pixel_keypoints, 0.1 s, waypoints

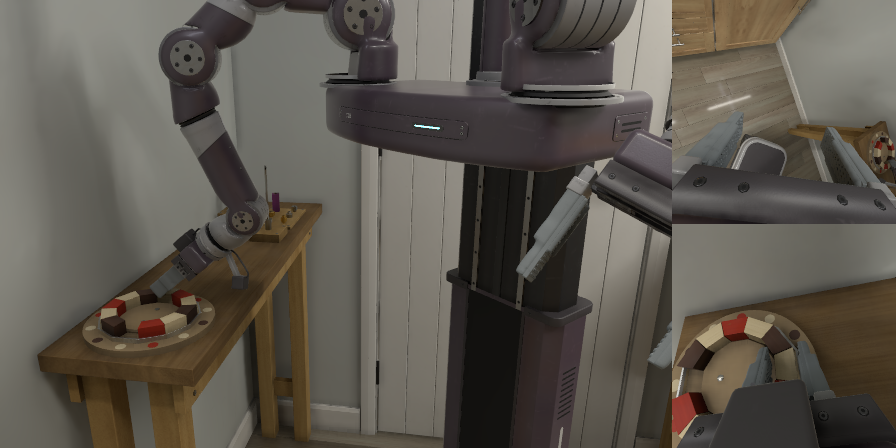R -321 112 1040, -75 58 32, 17 -30 94, 34. L 190 60 406, -56 82 10, -69 -53 49, 94. Base. Camera 463, -1 -95 -30

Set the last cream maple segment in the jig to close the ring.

R374505511324569506340551515 L855417500690554499833694499 B500500500
